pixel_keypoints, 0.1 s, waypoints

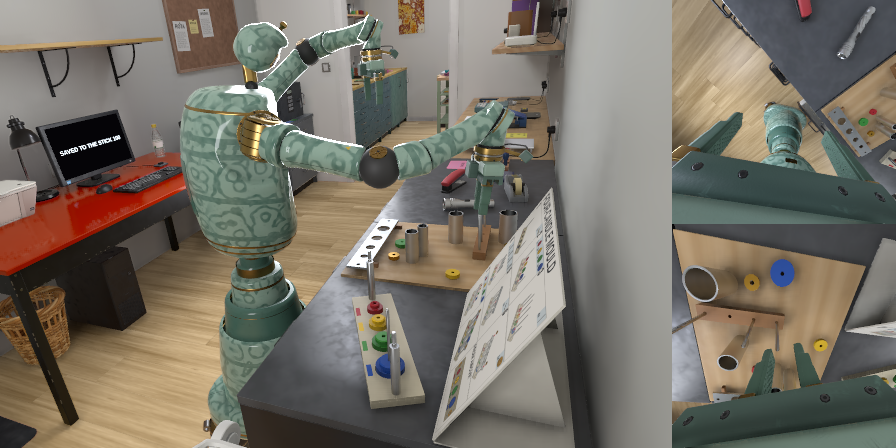R 355 -41 1105, -2 93 37, 0 37 -93, 28. L 125 -417 1498, 8 92 38, 24 35 -90, 110. Base. Camera 569, -8 -92 -38

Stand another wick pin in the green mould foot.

R652409514642474514648484515 L534255500 B500500500
